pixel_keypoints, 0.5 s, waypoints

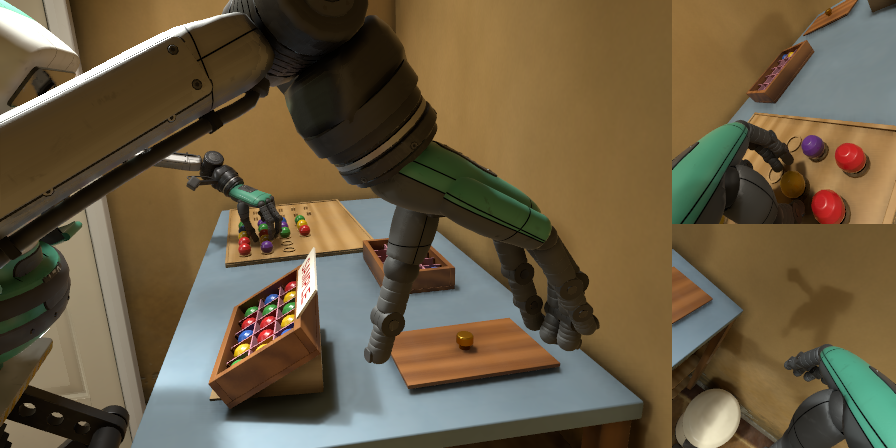R 85 72 318, 5 96 28, 97 -11 21, 96, tips 15 -12 123, 21 106 124, 4 106 125, -13 107 122, -28 104 102. L -178 28 1171, 27 95 18, -87 15 48, 39, tips 14 -20 125, 24 -74 126, 6 -74 126, -10 -40 66, -22 -39 59. Base. Camera 377, -5 -96 -28

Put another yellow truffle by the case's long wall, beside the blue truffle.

R630390499i500500500r500500500 L413448501420520498435516504t501494500i500507500m500508500r500500499l500500500 B500500500
